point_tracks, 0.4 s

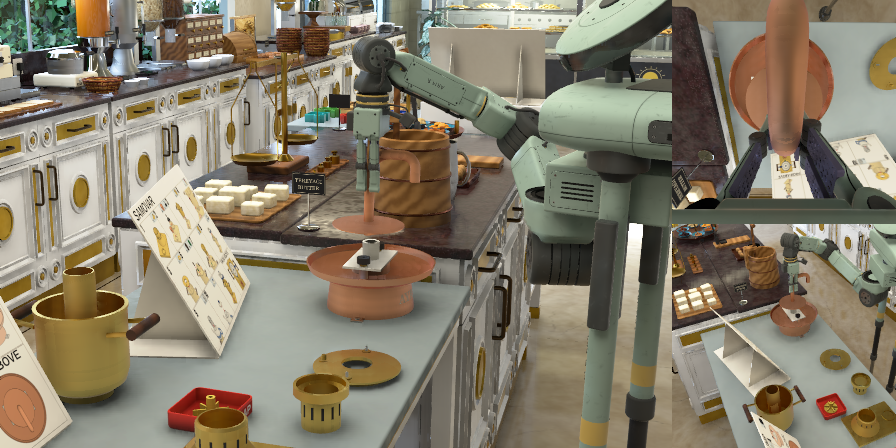R 67 -84 1972, -2 97 25, -29 24 -93, 18. Base. Camera 668, 0 -97 -25
0: (370.8, 119.5, 1.942)
1: (371.6, 178.2, 1.990)
2: (366.6, 182.0, 1.954)
base: (0.000, 0.000, 0.000)

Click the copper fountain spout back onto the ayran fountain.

0: (372.4, 120.4, 1.947)
1: (372.5, 179.9, 1.987)
2: (370.0, 181.9, 1.968)
